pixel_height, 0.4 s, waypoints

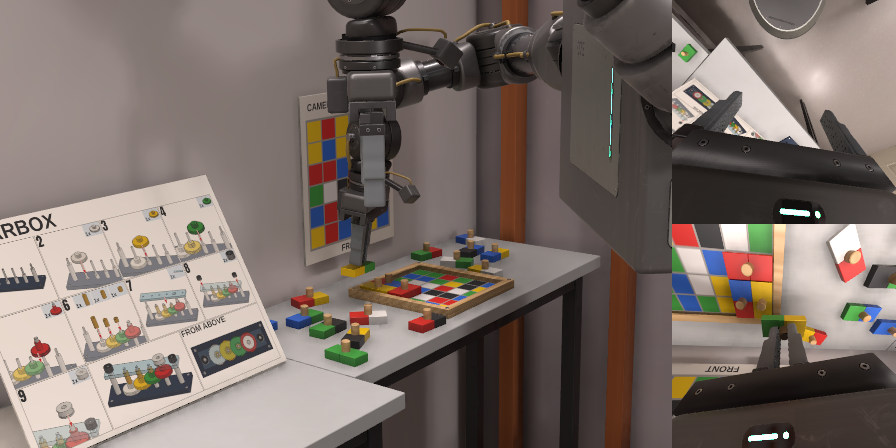R 24 459 1677, -14 99 6, -39 0 -92, 12. L 32 209 1055, 0 100 0, 0 0 -100, 110. Base. Camera 539, -1 23 97, 100 3 0

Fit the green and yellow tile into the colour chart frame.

R391246076500504500488 L372182330 B500500500
